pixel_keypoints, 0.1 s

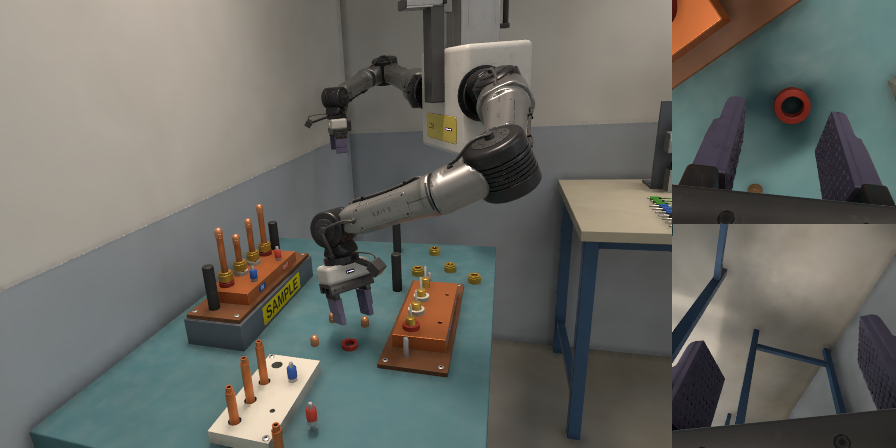R 10 -273 1658, 8 95 30, -18 -28 94, 94. L 33 175 914, 21 98 7, -87 22 -44, 51. Base. Camera 519, -8 -95 -30

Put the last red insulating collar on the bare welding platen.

R499334500505388500499382500 L499565506497661501528644503 B500500500
